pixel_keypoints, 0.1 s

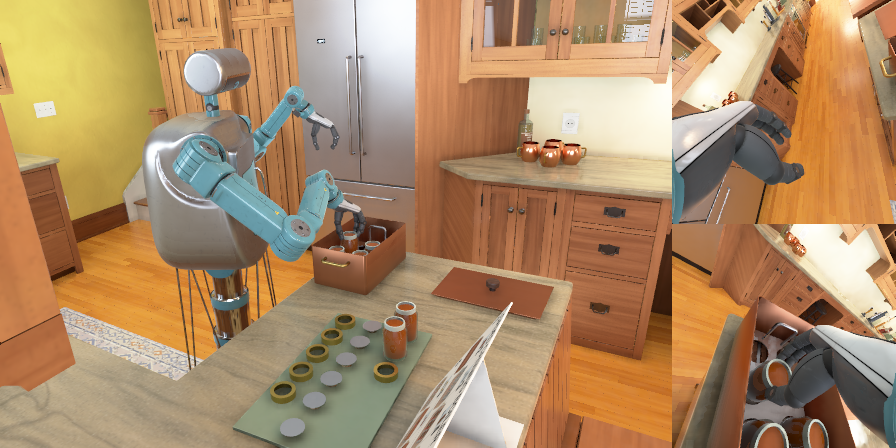R 43 32 1623, 5 93 37, 86 -23 46, 39, tips 15 19 124, 24 73 125, 6 73 125. L -43 -305 1957, 5 93 36, -99 10 -11, 44, tips 15 -18 124, 24 -76 125, 6 -76 126. Base. Camera 735, -5 -93 -36

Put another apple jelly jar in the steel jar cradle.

R511469503506523506518519501t503534489i498483496m500482494 L486337500478384500497382500t500500500i500500500 B500500500
